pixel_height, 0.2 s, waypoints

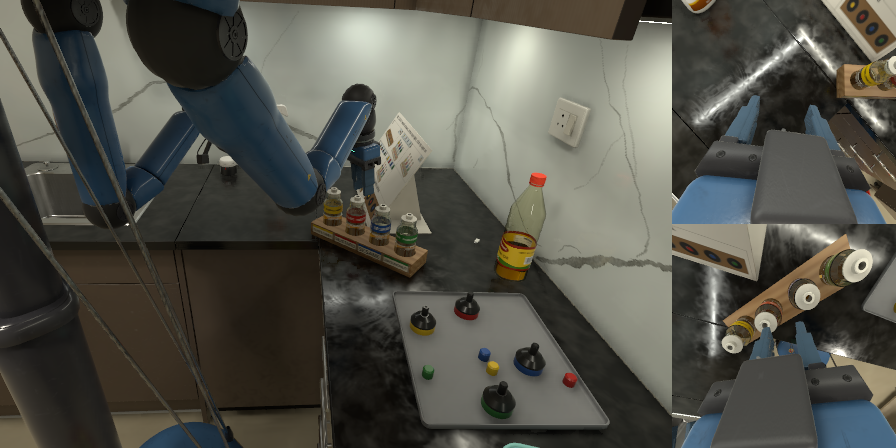R 91 426 978, 13 99 6, 52 -1 -85, 34. L -229 430 1117, 44 79 42, 70 0 -72, 66. Base. Camera 616, 2 48 88, 100 -5 0

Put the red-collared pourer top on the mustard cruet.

R377196183497492502511 L248163185 B500500500
